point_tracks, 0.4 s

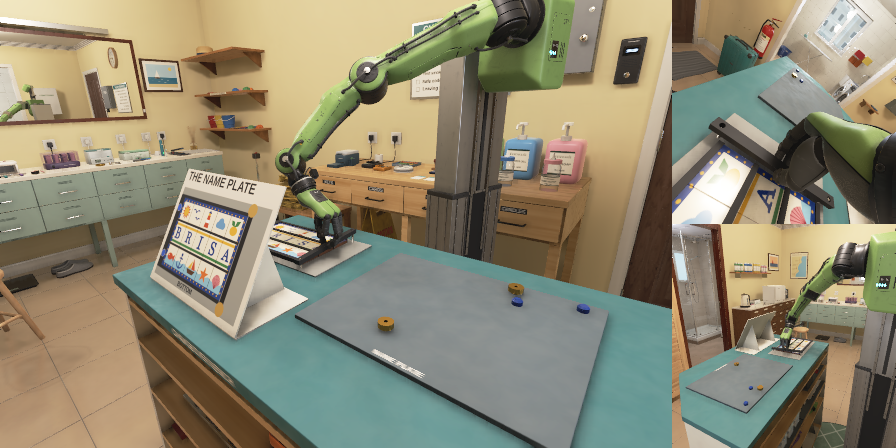R -21 46 899, 3 96 28, 76 16 -63, 11, tips 15 33 124, 24 59 125, 7 59 125, -10 43 56. Base. Camera 367, -3 -95 -32
0: (325.2, 194.9, 0.865)
1: (322.4, 239.7, 0.909)
2: (331.3, 242.0, 0.890)
3: (0.015, 0.033, 0.124)
4: (0.024, 0.059, 0.125)
5: (0.007, 0.059, 0.125)
6: (-0.010, 0.043, 0.056)
base: (0.000, 0.000, 0.000)

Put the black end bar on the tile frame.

0: (325.2, 198.2, 0.868)
1: (324.0, 243.1, 0.908)
2: (329.8, 244.6, 0.896)
3: (0.017, 0.054, 0.117)
4: (0.022, 0.049, 0.121)
5: (0.006, 0.049, 0.120)
